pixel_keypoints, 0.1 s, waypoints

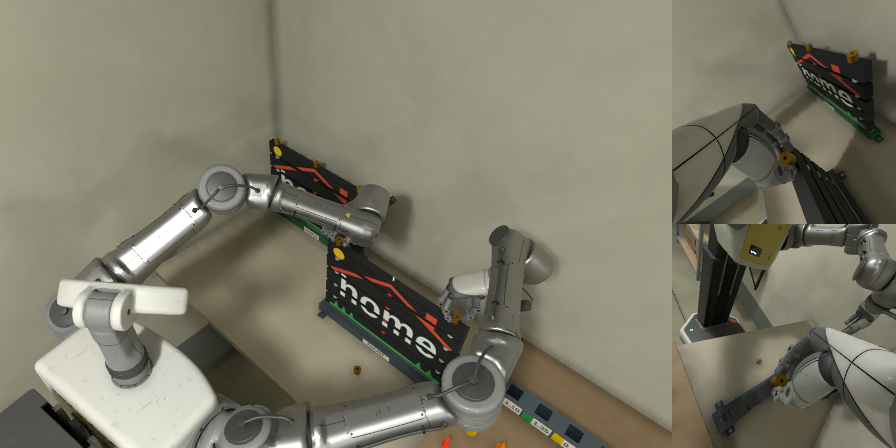R 293 222 1164, -5 73 68, -98 -17 12, 16, tips 16 34 135, 26 66 135, 7 66 135, -11 43 71. L 11 41 1341, -4 73 68, 72 49 -49, 19, tips 15 -31 134, 26 -65 135, 6 -66 135, -11 -43 71. Base. Camera 1270, 4 -73 -68

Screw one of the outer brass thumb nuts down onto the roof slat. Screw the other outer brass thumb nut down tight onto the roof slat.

R631588501624637501615634499t502517494i499494497m499494497r500500498 L505471500506524503500517498t502485496i499505498m500504498r500500499 B500500500
